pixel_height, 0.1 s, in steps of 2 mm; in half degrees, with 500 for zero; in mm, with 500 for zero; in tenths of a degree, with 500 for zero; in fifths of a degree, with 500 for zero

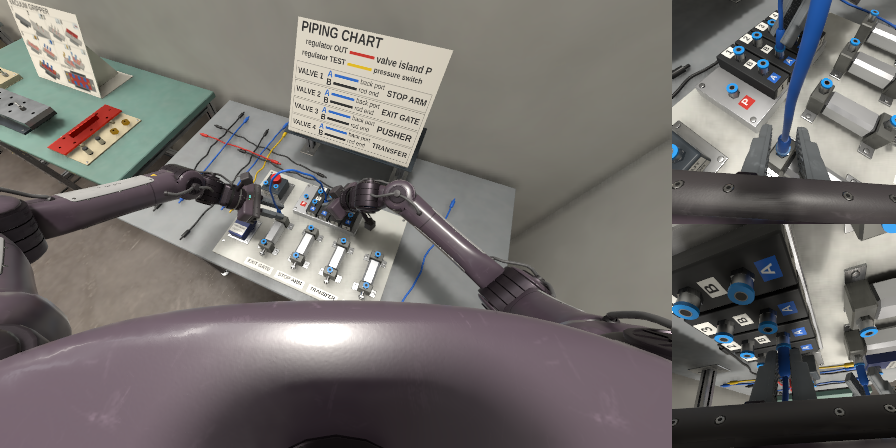R -24 645 413, -50 77 40, -62 1 -79, 11. L -176 649 387, 74 67 8, 11 0 -99, 24. Base. Head 0 62. Camera 1564, 0 88 47, 100 0 0

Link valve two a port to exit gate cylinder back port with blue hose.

R327203459500500500513 L278211457500500500500 B500500500 E499500
